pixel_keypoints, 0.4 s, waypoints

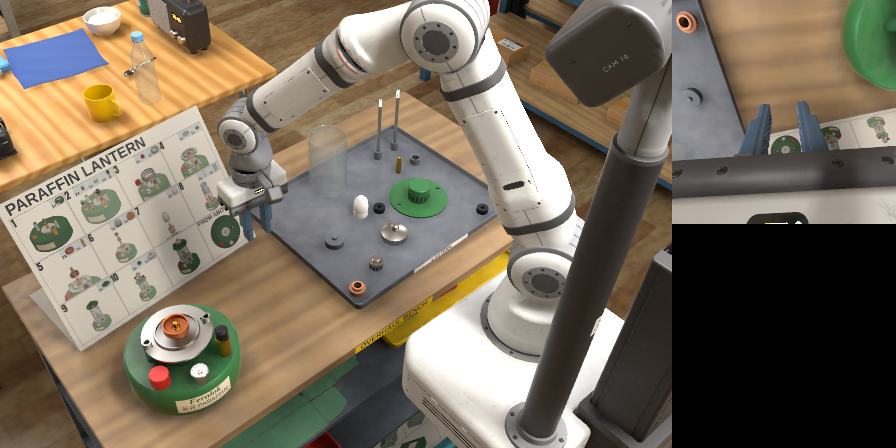R -140 9 1271, 1 73 69, -81 41 -42, 26. Base. Camera 1074, 0 -72 -69

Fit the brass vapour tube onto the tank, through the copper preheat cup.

R471384585483452579463466581 B500500500
